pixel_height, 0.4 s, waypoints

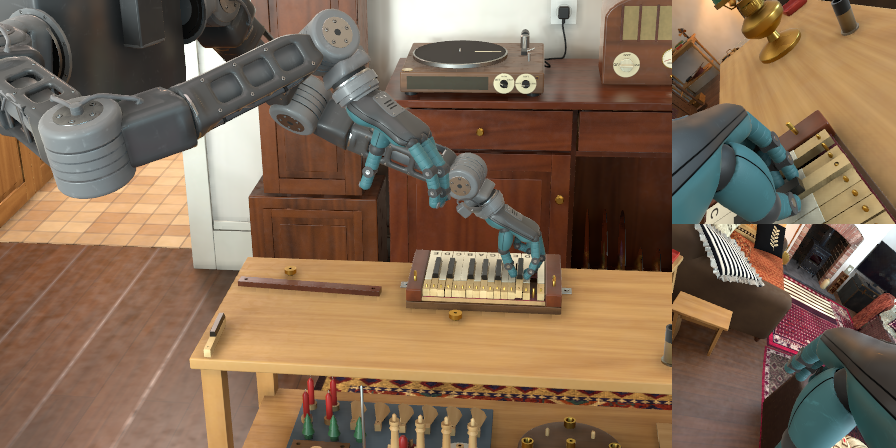R 71 554 1427, 0 100 0, 86 0 -50, 96, tips 15 -12 123, 21 106 124, 4 106 125, -13 107 122. L 326 961 1998, 3 100 1, -98 3 18, 11, tips 15 -34 125, 24 -60 125, 6 -60 125, -10 -43 56. Base. Camera 1019, -2 39 92, 100 4 0

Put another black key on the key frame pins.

R402187465 L519271055500500500506t500504500i500498500m500498500r500500500 B500500500
